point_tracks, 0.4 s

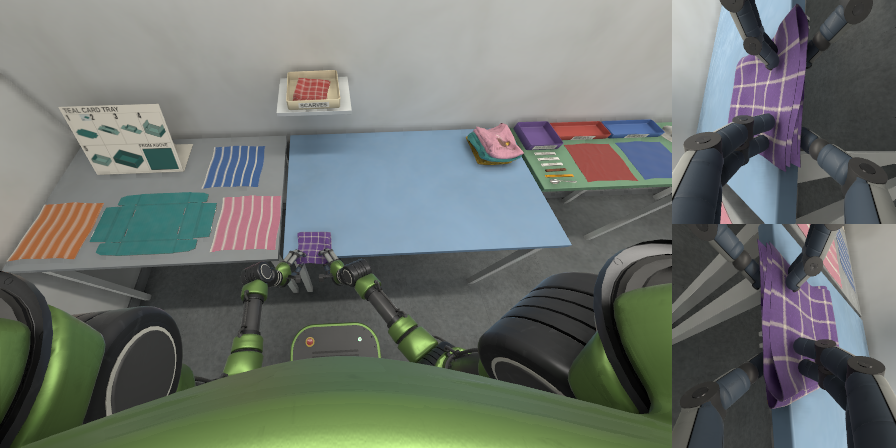R -51 138 963, -53 -37 76, -1 -89 -45, 20, tips 0 -18 145, 12 17 146, -12 20 147. L -140 142 960, 50 -39 78, 2 90 44, 20, tips 0 18 145, 12 -17 146, -12 -21 147. Base. Camera 1673, 0 -48 -88
0: (338.5, 272.3, 0.872)
1: (322.6, 260.8, 0.972)
2: (322.2, 252.6, 0.955)
3: (0.000, -0.018, 0.145)
4: (0.012, 0.017, 0.146)
5: (-0.012, 0.020, 0.147)
10: (280.5, 274.4, 0.867)
11: (300.9, 262.0, 0.969)
12: (300.1, 253.9, 0.952)
13: (0.000, 0.018, 0.145)
14: (0.012, -0.017, 0.146)
15: (-0.012, -0.021, 0.147)
base: (0.000, 0.000, 0.000)

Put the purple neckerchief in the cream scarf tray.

0: (338.7, 278.1, 0.883)
1: (322.8, 261.0, 0.973)
2: (322.4, 255.3, 0.952)
3: (0.000, -0.016, 0.145)
4: (0.012, 0.014, 0.145)
5: (-0.012, 0.017, 0.146)
10: (281.3, 280.4, 0.877)
11: (300.8, 262.3, 0.969)
12: (299.9, 256.7, 0.949)
13: (0.000, 0.015, 0.145)
14: (0.012, -0.014, 0.146)
15: (-0.012, -0.014, 0.146)
